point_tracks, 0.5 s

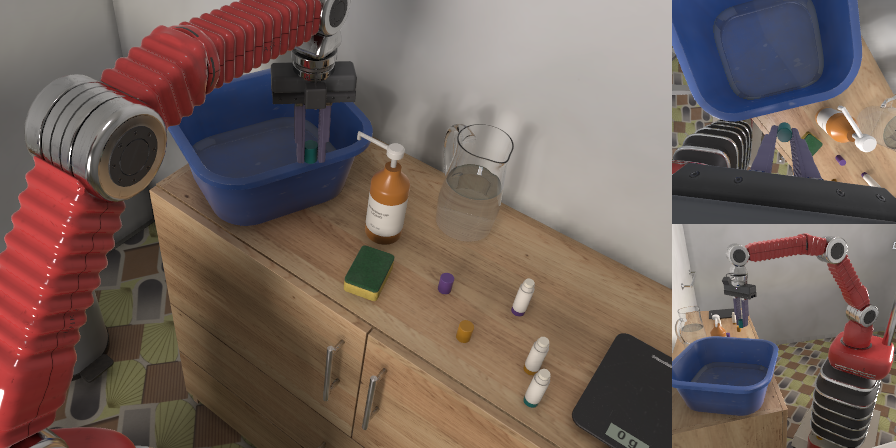R -43 -120 1143, -5 70 71, 99 -5 12, 24. Camera 931, 6 -71 -71
0: (311.9, 93.1, 1.058)
1: (297.1, 152.9, 1.140)
2: (322.8, 151.9, 1.146)

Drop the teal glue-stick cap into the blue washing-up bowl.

0: (265.5, 72.8, 1.131)
1: (260.7, 129.9, 1.215)
2: (272.4, 129.6, 1.218)
